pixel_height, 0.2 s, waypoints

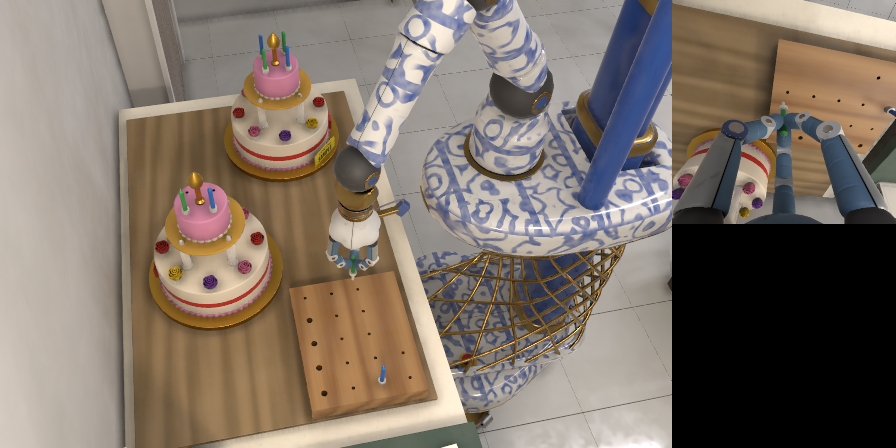R 34 1077 749, 0 100 0, -16 0 -99, 3, tips 0 -9 146, 8 4 146, -9 5 146. Base. Camera 1217, 0 79 61, 100 0 0

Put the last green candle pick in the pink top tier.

R334240184500509500497t500509495i487493492m512493493 B500500500
